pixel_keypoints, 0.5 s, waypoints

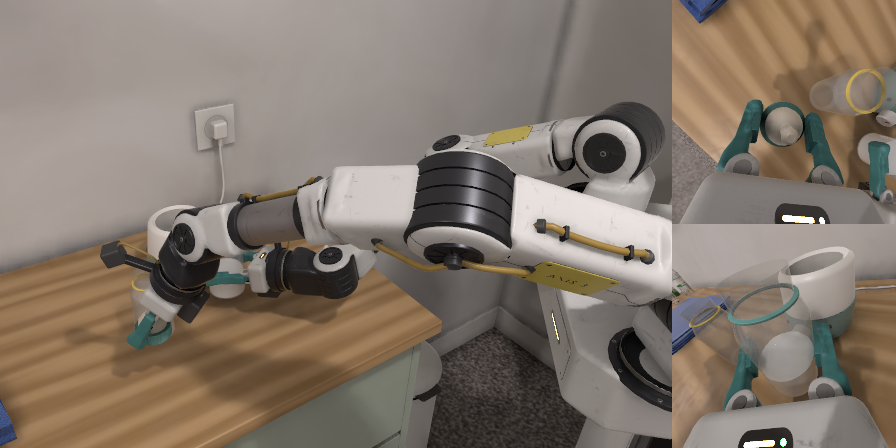R -185 69 975, -95 -3 32, 29 -45 84, 60. L -252 135 813, -52 64 56, 28 -50 82, 45. Camera 1531, 4 -85 -53

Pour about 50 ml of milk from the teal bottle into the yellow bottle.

R449555481370593445377564447 L397455477372527479350558490
